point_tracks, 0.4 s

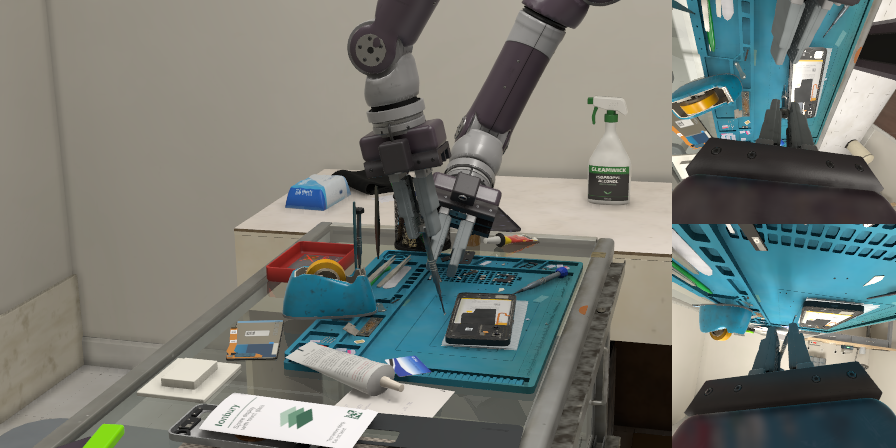R 138 48 1441, -30 76 -58, 95 29 -11, 16. L 106 2 1364, 24 95 21, 90 -14 -41, 14. Base. Camera 486, -3 -96 -26
0: (464.2, 190.8, 1.510)
1: (428.8, 255.9, 1.443)
2: (456.0, 264.2, 1.439)
10: (399.6, 129.2, 1.338)
11: (435.2, 222.4, 1.357)
12: (409.3, 226.2, 1.371)
base: (0.000, 0.000, 0.000)

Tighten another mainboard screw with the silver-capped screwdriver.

0: (464.2, 190.7, 1.510)
1: (428.8, 255.8, 1.443)
2: (456.0, 264.1, 1.439)
10: (399.1, 125.0, 1.338)
11: (429.5, 219.0, 1.359)
12: (414.2, 221.3, 1.367)
